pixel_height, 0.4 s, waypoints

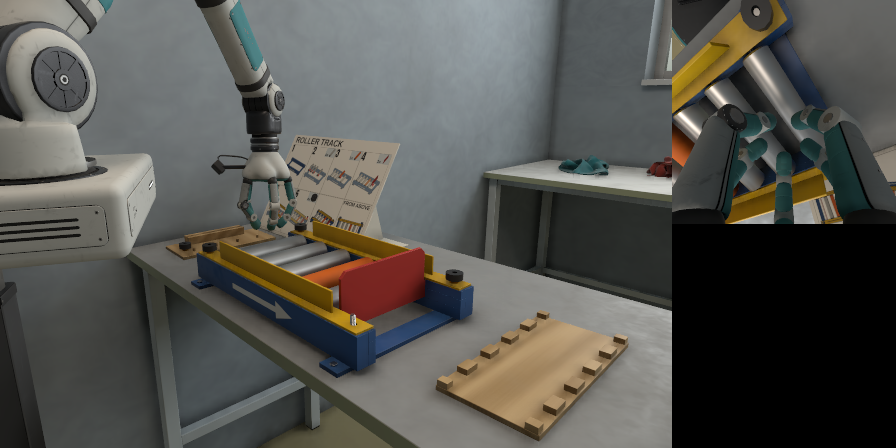R -152 260 1014, -1 100 -9, 73 7 68, 37, tips 0 -27 146, 25 -9 147, 16 22 147, -16 21 147, -26 -8 147. Base. Camera 378, 0 26 97, 100 2 0

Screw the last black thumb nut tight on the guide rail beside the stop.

R233224097503448501501t500500500i499500499m500500500r500500500l500501500 B500500500
